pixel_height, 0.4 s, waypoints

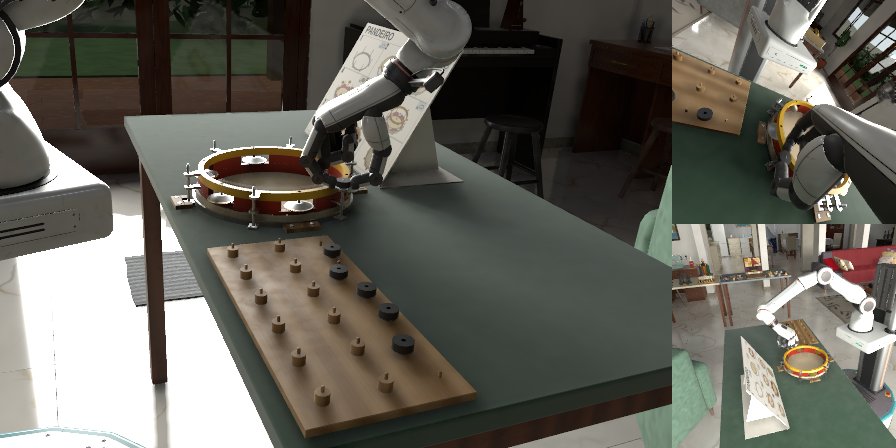R 34 371 1058, 0 100 1, -100 0 2, 8, tips 25 45 154, 26 86 156, 9 64 89, -14 61 80, -31 60 72. Base. Camera 426, 2 38 92, 100 -6 0

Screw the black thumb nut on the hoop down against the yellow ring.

R342187055500495500501t500499500i500501500m500499501r500500500l501499500 B500500500
